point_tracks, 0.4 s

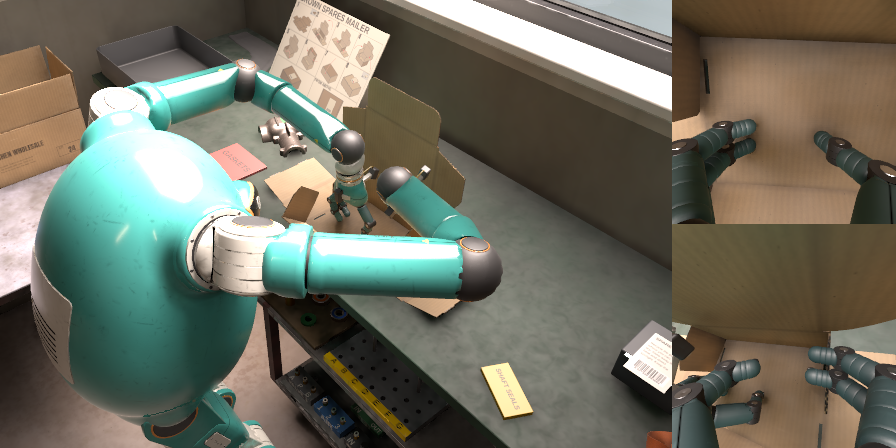R 156 -33 1410, 19 16 97, 76 60 -25, 44, tips 0 -32 130, 12 31 131, -12 28 129. L 41 1 1496, 7 69 72, 63 52 -57, 60, tips 0 41 140, 12 -36 138, -12 -37 139. Base. Camera 982, 0 -76 -64
0: (400.3, 197.1, 1.294)
1: (393.8, 199.5, 1.418)
2: (416.5, 216.6, 1.402)
3: (0.000, -0.032, 0.130)
4: (0.012, 0.031, 0.131)
5: (-0.012, 0.028, 0.129)
10: (349.7, 186.0, 1.410)
11: (363.6, 232.3, 1.474)
12: (341.5, 214.5, 1.519)
13: (0.000, 0.041, 0.140)
14: (0.012, -0.036, 0.138)
15: (-0.012, -0.037, 0.139)
base: (0.000, 0.000, 0.000)

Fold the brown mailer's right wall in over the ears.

0: (401.9, 199.8, 1.298)
1: (394.3, 201.1, 1.423)
2: (418.2, 219.4, 1.407)
5: (-0.012, 0.036, 0.133)
10: (338.8, 158.4, 1.378)
11: (353.9, 206.9, 1.435)
12: (337.2, 196.0, 1.475)
13: (0.000, 0.038, 0.137)
14: (0.012, -0.031, 0.131)
15: (-0.012, -0.031, 0.131)
